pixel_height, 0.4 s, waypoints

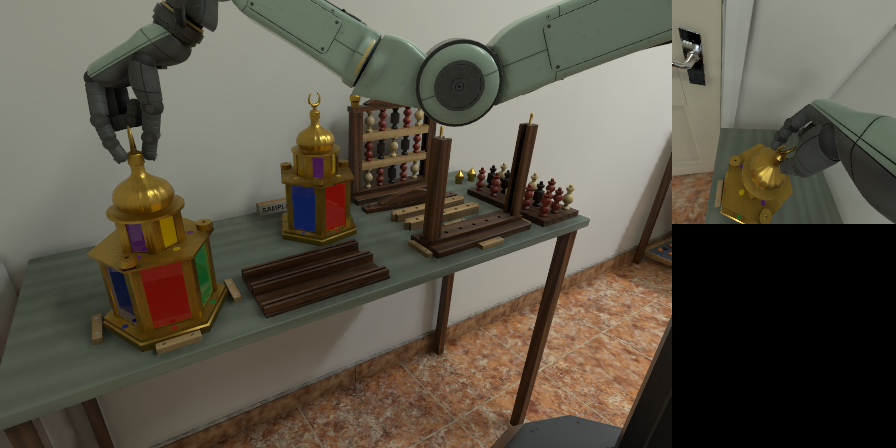R -281 148 552, -1 98 -19, -100 0 5, 0, tips 4 43 149, 36 66 150, 8 54 84, -13 50 75. Base. Camera 423, 0 43 90, 100 1 0

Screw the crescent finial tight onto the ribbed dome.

R132147275t511507499i494492497m500500499r500500499 B500500500
